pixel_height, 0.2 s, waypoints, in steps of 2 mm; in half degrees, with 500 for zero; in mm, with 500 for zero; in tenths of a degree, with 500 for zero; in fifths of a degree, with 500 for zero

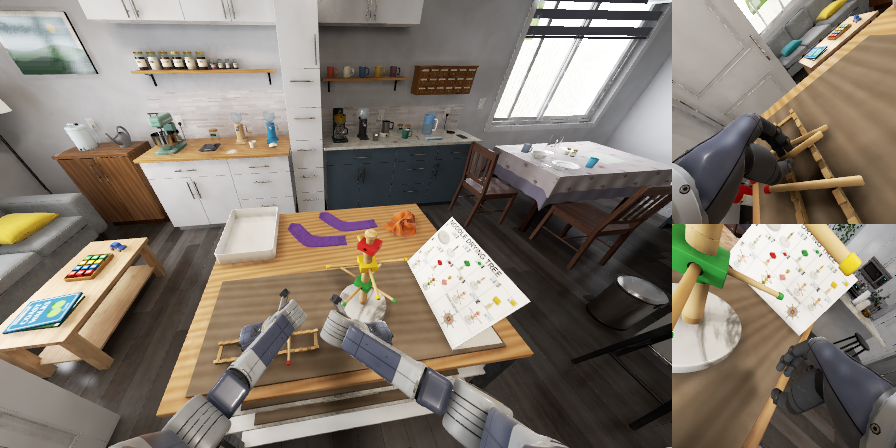R 123 729 335, 9 100 2, 94 -9 33, 26, tips 15 27 124, 24 68 125, 7 67 125, -10 40 66, -21 39 60. L -275 783 354, -17 99 -1, 98 17 8, 6, tips 15 -37 124, 24 -57 125, 6 -57 125, -10 -42 57, -22 -41 51. Base. Head 0 37. Camera 1712, 0 61 79, 100 0 0

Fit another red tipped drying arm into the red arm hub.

R369344489500511500501t500500500m500499500r500500500l500500500 L254336482501511501494t501491497i499505498m500505498r499499499l500500500 B500500500 E500500
